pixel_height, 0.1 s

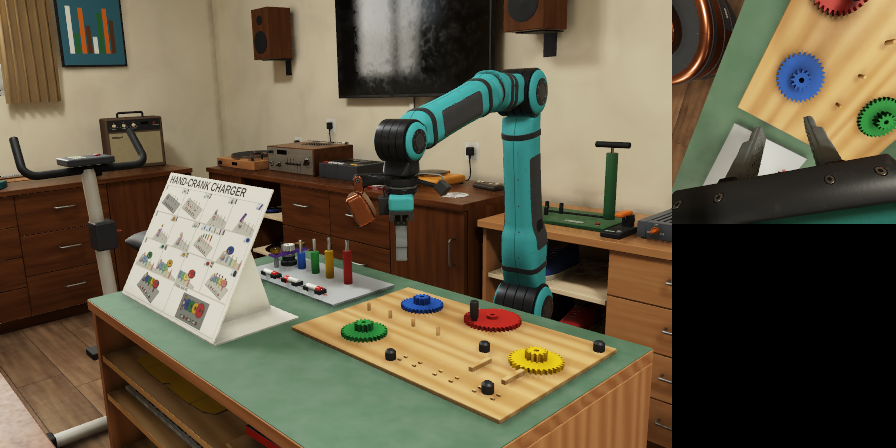R 120 331 1223, -1 100 1, -10 1 -100, 49. Camera 446, -1 22 98, 100 4 0

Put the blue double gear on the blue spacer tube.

R419271081499507499500
